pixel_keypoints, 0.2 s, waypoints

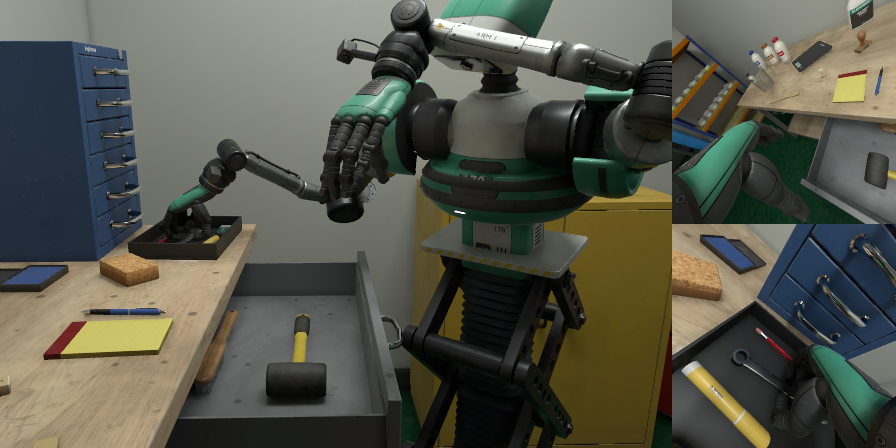R -331 42 1219, 0 97 25, -100 0 0, 13, tips 17 27 106, 17 67 107, 7 43 75, -10 40 66, -21 39 60. L 29 -56 714, 0 97 25, 63 -19 75, 96, tips 15 12 123, 21 -106 124, 4 -106 125, -13 -107 122, -28 -104 102. Camera 493, 0 -97 -25

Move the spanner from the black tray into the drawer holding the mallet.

R348448500359527500346527500t500504500i500496500m499500500r500500500l500500500 L521294500
